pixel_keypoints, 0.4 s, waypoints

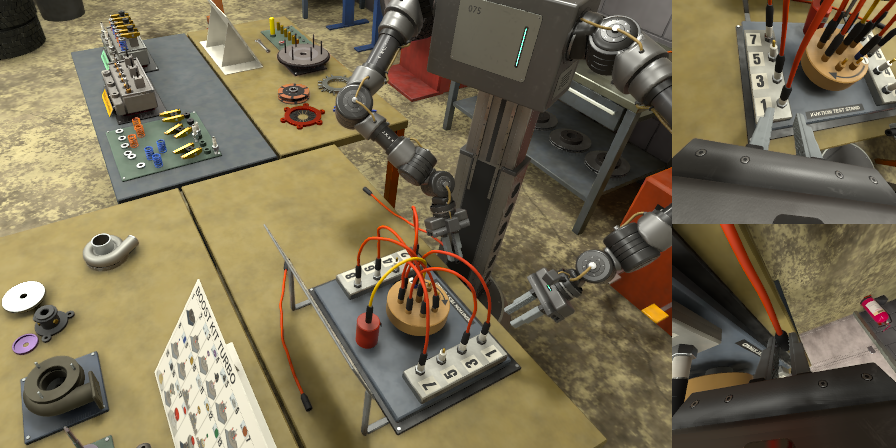R 332 87 1393, 27 94 19, 93 -31 19, 15. L 412 213 1154, -70 58 42, -12 -67 73, 28. Base. Camera 1876, 2 -74 -68

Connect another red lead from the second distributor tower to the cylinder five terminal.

R590431485598493490605491481 L721595500 B500500500
